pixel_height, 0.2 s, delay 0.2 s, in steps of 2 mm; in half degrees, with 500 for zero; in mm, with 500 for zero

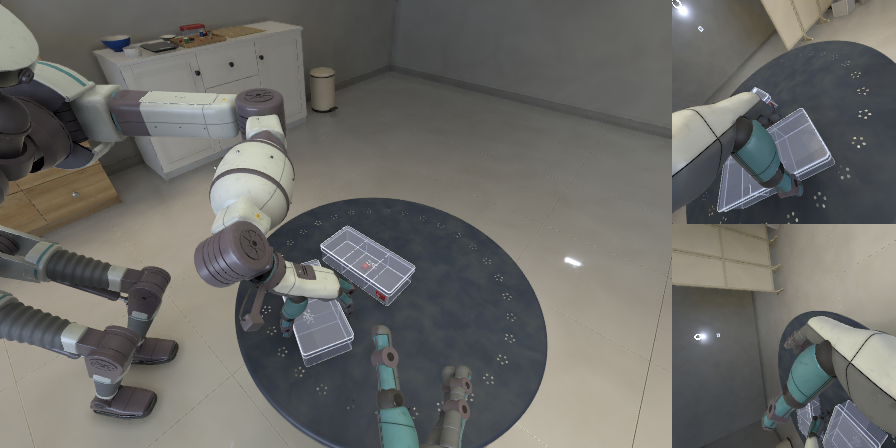R 107 398 188, 23 -19 95, 78 63 -7, 119, tips 22 -14 152, 30 129 154, 5 130 155. L -42 566 355, -1 100 3, -92 0 -39, 101, tips 21 4 153, 30 -119 154, 6 -117 155. Camera 1285, -1 66 75, 100 1 0

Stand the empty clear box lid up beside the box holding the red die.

R422361444t500500501i500502500m500500500 L316314366500500500518t501511498i500491500m500487500
